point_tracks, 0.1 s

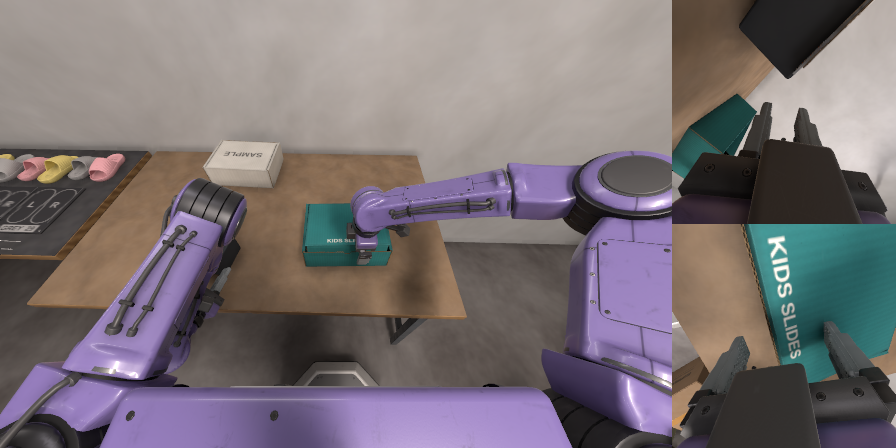R 72 58 651, -1 43 90, -2 -90 43, 94. L -324 123 623, 14 -67 73, -53 -67 -51, 30. Base. Head 0 53. Camera 673, 0 -61 -80
0: (365.2, 225.8, 0.543)
1: (361.3, 262.2, 0.627)
2: (358.5, 225.3, 0.676)
10: (192.6, 307.9, 0.535)
11: (211.2, 261.9, 0.610)
12: (225.7, 272.3, 0.636)
base: (0.000, 0.000, 0.000)
head: (-0.001, 0.921)

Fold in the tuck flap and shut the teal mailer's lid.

0: (365.0, 227.2, 0.552)
1: (361.4, 263.8, 0.633)
2: (358.5, 227.6, 0.685)
10: (176.9, 313.4, 0.529)
11: (200.0, 266.4, 0.604)
12: (212.6, 277.5, 0.632)
